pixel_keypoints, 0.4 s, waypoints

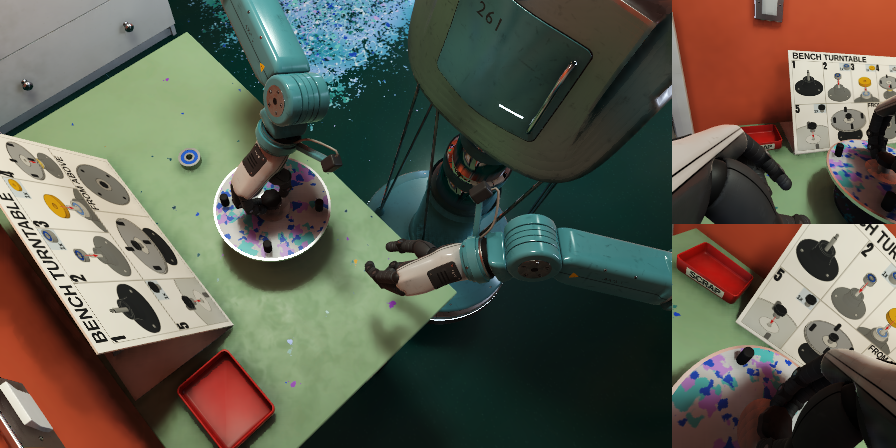R -109 -42 874, 14 31 94, -87 49 -3, 28, tips 16 24 124, 24 67 125, 7 67 125. L 71 51 805, -53 -18 83, 71 -62 32, 17, tips 15 -24 124, 15 -69 125, 6 -43 74. Base. Camera 899, 4 -41 -91

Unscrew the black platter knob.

R426428494436446503433474497t501518495i499491497m499490496 L598578499552538499538558500t500500500i499500500m500500500 B500500500
